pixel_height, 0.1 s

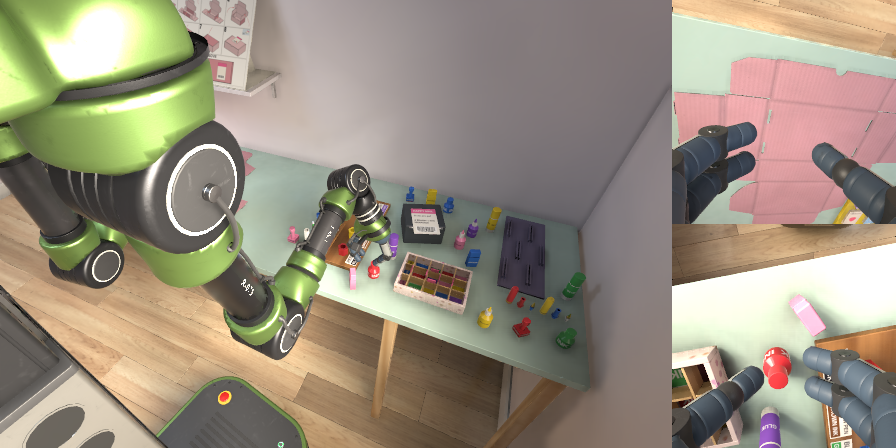R 76 686 625, -4 100 8, -87 -7 49, 28, tips 0 -23 145, 12 22 147, -12 22 146. L -535 598 876, -9 96 27, -94 -17 30, 39, tips 0 29 145, 12 -27 146, -12 -27 146. Base. Camera 792, -1 67 74, 100 1 0

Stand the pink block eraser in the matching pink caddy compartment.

R356261097494460502499t500500500i500500500m500500500 L159177194500500500501t500500500i500500500m500500500
